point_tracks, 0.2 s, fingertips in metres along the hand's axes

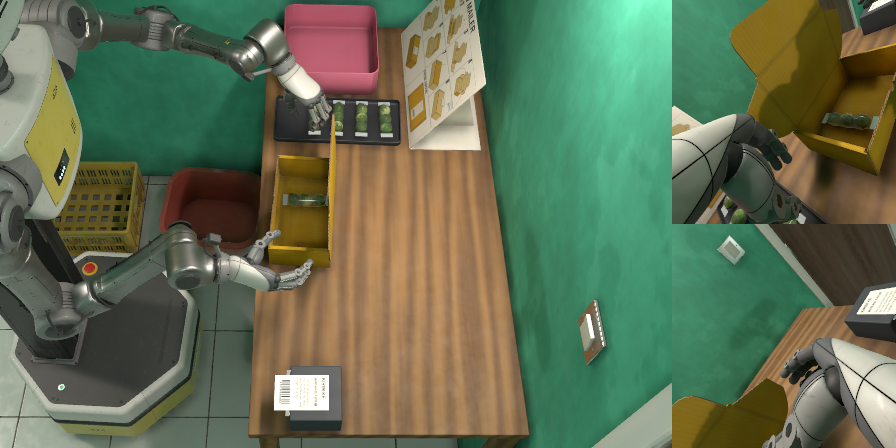R -96 55 1630, 63 -51 59, 68 72 -10, 79, tips 11 3 134, 25 98 136, 7 98 136, -12 99 131. L -78 -263 1903, 3 53 85, -83 -46 31, 42, tips 14 -22 134, 25 -80 136, 7 -80 136, -11 -80 131. Base. Camera 2418, 4 -52 -85
0: (251.6, 279.4, 1.559)
1: (274.6, 231.8, 1.635)
2: (305.8, 265.4, 1.625)
3 thumb: (0.011, 0.003, 0.134)
4 index: (0.025, 0.098, 0.136)
5 middle: (0.007, 0.098, 0.136)
6 ring: (-0.012, 0.099, 0.131)
10: (300.8, 85.8, 1.802)
11: (293.8, 113.4, 1.913)
12: (314.0, 123.6, 1.894)
13 thumb: (0.014, -0.022, 0.134)
14 index: (0.025, -0.080, 0.136)
15 middle: (0.007, -0.080, 0.136)
16 ring: (-0.011, -0.080, 0.131)
base: (0.000, 0.000, 0.000)

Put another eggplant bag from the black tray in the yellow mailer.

0: (251.5, 279.4, 1.559)
1: (274.5, 231.9, 1.635)
2: (305.7, 265.5, 1.625)
4 index: (0.025, 0.099, 0.136)
10: (301.3, 77.7, 1.818)
11: (294.1, 106.8, 1.928)
12: (316.4, 113.8, 1.913)
13 thumb: (0.014, -0.021, 0.134)
14 index: (0.025, -0.079, 0.136)
16 ring: (-0.011, -0.081, 0.132)
